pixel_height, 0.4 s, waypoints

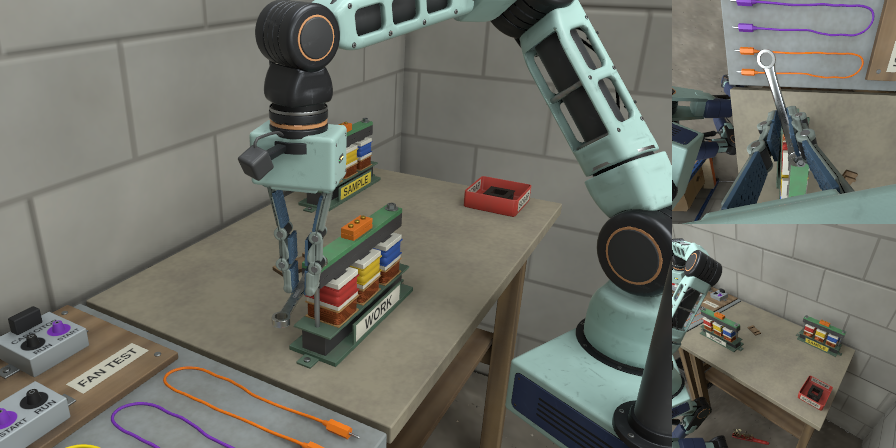R -42 358 657, -1 100 0, -97 -1 25, 13. Base. Camera 530, 0 40 91, 100 0 0

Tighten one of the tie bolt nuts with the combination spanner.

R301271172500502500488 B500500500
